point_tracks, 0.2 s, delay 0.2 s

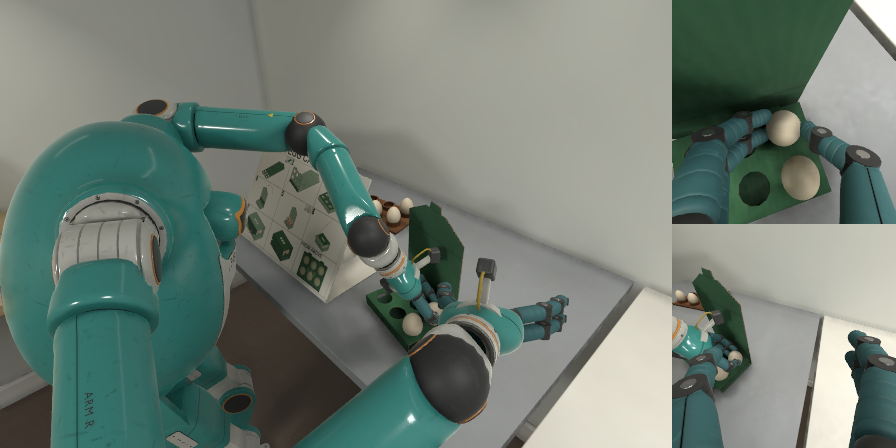R 222 103 541, 54 -13 83, 84 10 -53, 126, tips 0 -75 145, 12 74 147, -12 74 146. L 195 173 802, 60 64 48, 10 53 -84, 28, tips 0 24 145, 12 -21 146, -12 -23 147. Base. Camera 644, -6 -84 -54
0: (476.2, 329.7, 0.441)
1: (444.5, 288.3, 0.580)
2: (558.2, 310.3, 0.503)
3: (0.000, -0.075, 0.145)
4: (0.012, 0.074, 0.147)
5: (-0.012, 0.074, 0.146)
10: (400.7, 274.0, 0.745)
11: (435.1, 317.1, 0.782)
12: (427.8, 300.1, 0.823)
13: (0.000, 0.024, 0.145)
14: (0.012, -0.021, 0.146)
15: (-0.012, -0.023, 0.147)
base: (0.000, 0.000, 0.000)

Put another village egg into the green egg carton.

0: (476.5, 330.0, 0.441)
1: (444.7, 288.5, 0.580)
2: (558.5, 310.6, 0.502)
3: (0.000, -0.076, 0.145)
5: (-0.012, 0.074, 0.147)
10: (400.7, 273.9, 0.745)
11: (435.2, 317.3, 0.781)
12: (427.6, 299.7, 0.823)
13: (0.000, 0.026, 0.145)
14: (0.012, -0.022, 0.146)
15: (-0.012, -0.024, 0.147)
